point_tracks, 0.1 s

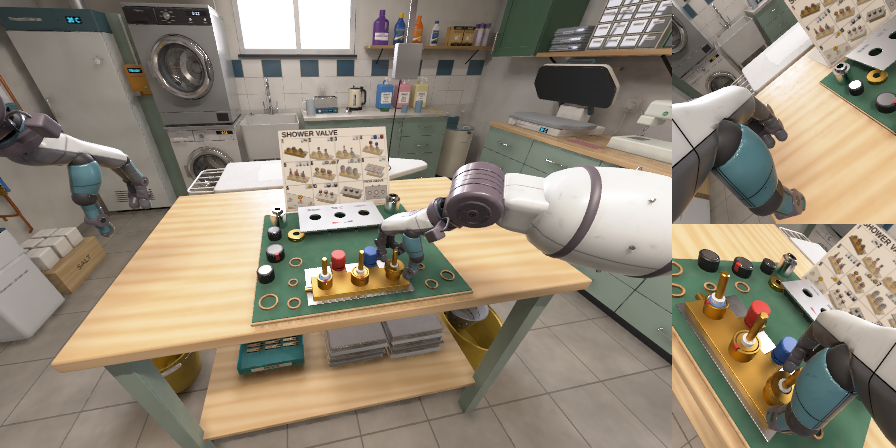R 142 95 597, 0 84 55, -61 -43 66, 31, tips 21 22 153, 21 95 155, 9 53 94. L -411 -23 485, 0 83 55, 0 55 -83, 75, tips 21 -11 154, 30 -105 155, 6 -106 154. Base. Head -10 33. Camera 481, 0 -84 -55
0: (401.6, 220.5, 0.531)
1: (402.8, 268.8, 0.580)
2: (386.3, 257.2, 0.614)
3: (0.021, 0.022, 0.153)
4: (0.021, 0.095, 0.155)
5: (0.009, 0.053, 0.094)
10: (89.2, 149.6, 0.419)
11: (104.1, 224.8, 0.445)
12: (139.1, 199.7, 0.524)
13: (0.021, -0.011, 0.154)
14: (0.030, -0.105, 0.155)
15: (0.006, -0.106, 0.154)
base: (0.000, 0.000, 0.000)
head: (-0.173, 0.577)

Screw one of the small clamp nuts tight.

0: (401.4, 220.2, 0.532)
1: (404.2, 266.9, 0.585)
2: (383.7, 258.3, 0.610)
4: (0.022, 0.094, 0.154)
5: (0.009, 0.056, 0.100)
10: (88.7, 149.9, 0.419)
11: (103.5, 225.1, 0.445)
12: (138.7, 199.9, 0.524)
13: (0.022, -0.010, 0.154)
14: (0.030, -0.106, 0.155)
head: (-0.173, 0.579)
